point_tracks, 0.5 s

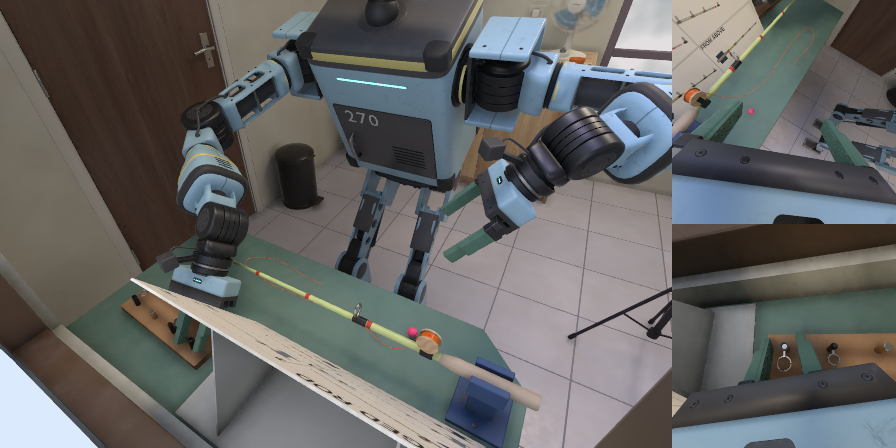R -253 202 619, -25 97 -6, -92 -22 34, 32. L 188 9 581, -62 54 57, 20 -60 77, 110. Base. Camera 562, -5 -79 -61
0: (207.9, 271.9, 0.626)
1: (201.1, 344.3, 0.610)
2: (177.7, 334.5, 0.627)
10: (517.7, 184.1, 0.513)
11: (448.5, 205.8, 0.632)
12: (452.9, 255.0, 0.531)
base: (0.000, 0.000, 0.000)

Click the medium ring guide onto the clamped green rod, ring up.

0: (207.9, 271.8, 0.626)
1: (193.8, 341.2, 0.615)
2: (184.7, 337.4, 0.622)
